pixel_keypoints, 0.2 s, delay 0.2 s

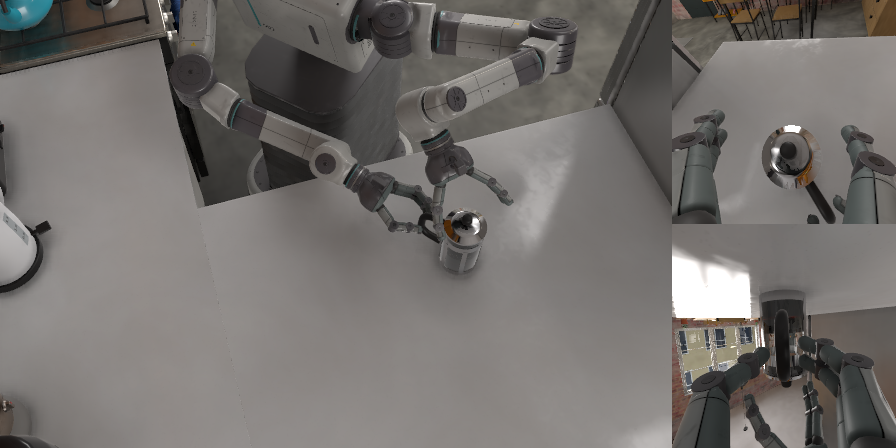R 182 -10 1624, 84 54 -6, 51 -75 42, 30, tips 0 -24 146, 12 23 147, -12 23 147. L 269 -17 1491, 46 85 25, -87 49 -3, 126, tips 0 73 145, 12 -73 147, -12 -72 147. Camera 1490, -3 -50 -87

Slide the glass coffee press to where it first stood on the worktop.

R528437500564505495584458505t500480500i500520500m500520500 L606414530603517519657470534t500493500i500508500m500508500
